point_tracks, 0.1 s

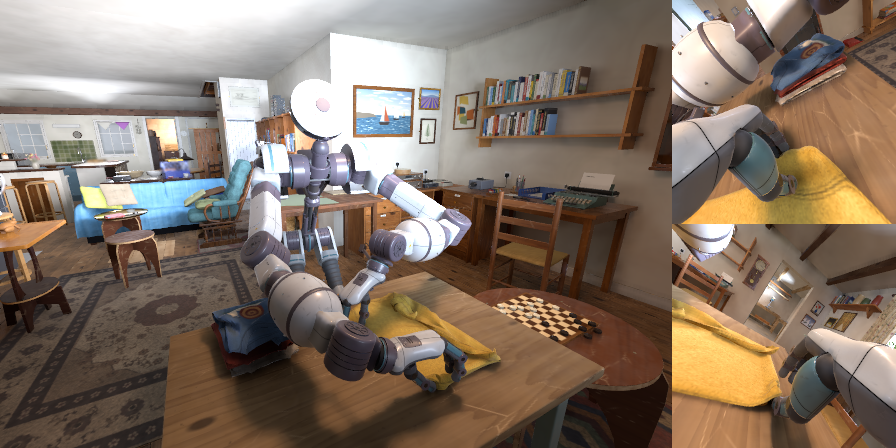R 230 338 665, 51 78 35, 83 -56 5, 35, tips 21 30 153, 30 86 154, 6 86 155. L 53 293 875, 2 96 28, 75 -20 63, 43, tips 21 -27 153, 30 -90 155, 6 -90 155. Base. Camera 1308, -2 -96 -27
0: (416.2, 340.4, 0.623)
1: (429.0, 382.9, 0.663)
2: (449.1, 368.4, 0.666)
3: (0.021, 0.030, 0.153)
4: (0.030, 0.086, 0.154)
5: (0.006, 0.086, 0.155)
10: (353.1, 286.3, 0.841)
11: (360.8, 319.0, 0.895)
12: (345.5, 327.9, 0.855)
13: (0.021, -0.027, 0.153)
14: (0.030, -0.090, 0.155)
15: (0.006, -0.090, 0.155)
base: (0.000, 0.000, 0.000)

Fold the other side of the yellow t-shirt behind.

0: (417.2, 340.2, 0.623)
1: (428.8, 383.1, 0.663)
2: (448.8, 369.2, 0.666)
3: (0.021, 0.031, 0.153)
4: (0.030, 0.085, 0.154)
5: (0.006, 0.085, 0.154)
10: (353.2, 286.4, 0.841)
11: (360.6, 319.2, 0.894)
12: (345.8, 327.8, 0.856)
13: (0.021, -0.029, 0.153)
14: (0.030, -0.088, 0.155)
15: (0.006, -0.089, 0.155)
